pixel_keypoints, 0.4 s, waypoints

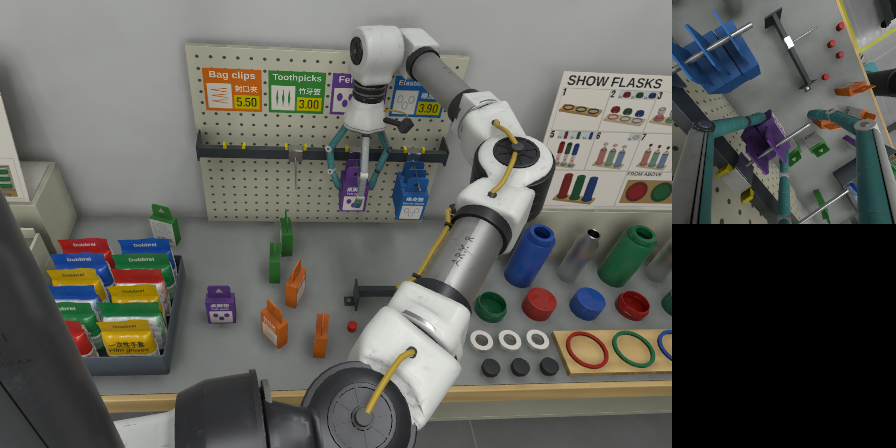R 40 -72 1060, -9 79 60, -83 28 -49, 68, tips 0 -38 200, 40 24 199, -31 18 200. Base. Camera 925, 9 -69 -72

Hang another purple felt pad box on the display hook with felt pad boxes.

R525370500538439503498456496t500489501i500500500m491506501 B500500500
